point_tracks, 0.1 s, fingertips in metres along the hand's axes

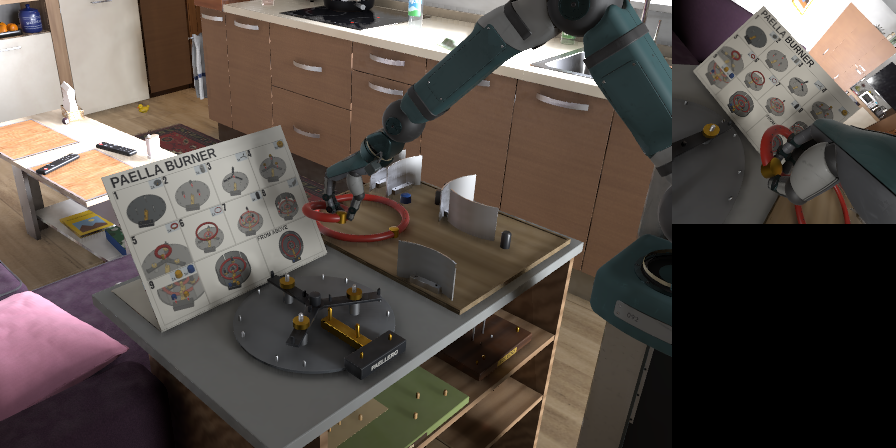R 16 -23 1309, -1 89 46, -81 -27 51, 12, tips 15 33 124, 25 62 126, 7 59 124. Base. Camera 751, 1 -89 -46
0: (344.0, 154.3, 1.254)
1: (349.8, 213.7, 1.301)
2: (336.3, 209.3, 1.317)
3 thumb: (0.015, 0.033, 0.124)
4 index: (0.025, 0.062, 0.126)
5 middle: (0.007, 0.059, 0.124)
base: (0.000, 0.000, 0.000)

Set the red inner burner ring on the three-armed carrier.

0: (344.4, 153.9, 1.254)
1: (347.5, 212.5, 1.304)
2: (339.1, 209.7, 1.314)
3 thumb: (0.019, 0.065, 0.109)
4 index: (0.022, 0.045, 0.120)
5 middle: (0.006, 0.045, 0.117)
base: (0.051, 0.000, -0.001)
